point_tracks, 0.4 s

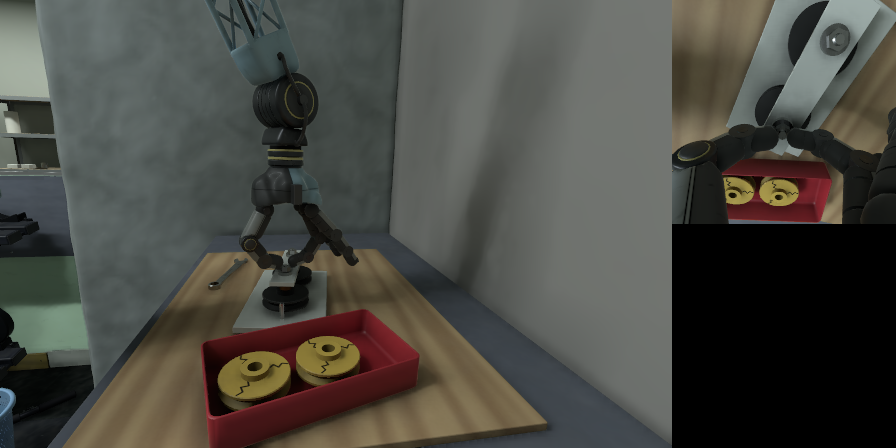R -90 75 579, -3 98 21, 90 -7 43, 8, tips 0 -18 158, 30 118 162, 0 14 160, -30 118 162. Camera 299, 2 -98 -21
0: (284.9, 198.4, 0.553)
1: (277.6, 265.4, 0.573)
2: (292.9, 263.5, 0.585)
3: (0.000, -0.018, 0.158)
4: (0.030, 0.118, 0.162)
5: (0.000, 0.014, 0.160)
6: (-0.030, 0.118, 0.162)

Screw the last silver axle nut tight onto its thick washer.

0: (284.9, 198.4, 0.553)
1: (279.7, 264.5, 0.578)
2: (290.9, 264.5, 0.580)
3: (0.000, -0.010, 0.154)
4: (0.030, 0.105, 0.171)
5: (0.000, 0.001, 0.153)
6: (-0.030, 0.105, 0.171)
